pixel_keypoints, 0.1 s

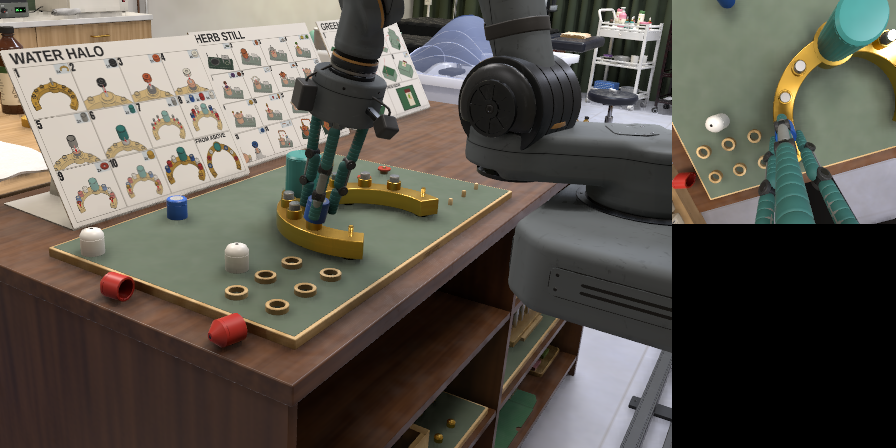R -26 -29 1046, -24 87 44, 15 -41 90, 31. Base. Camera 426, 4 -94 -35

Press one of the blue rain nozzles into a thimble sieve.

R499356502476478504482461499
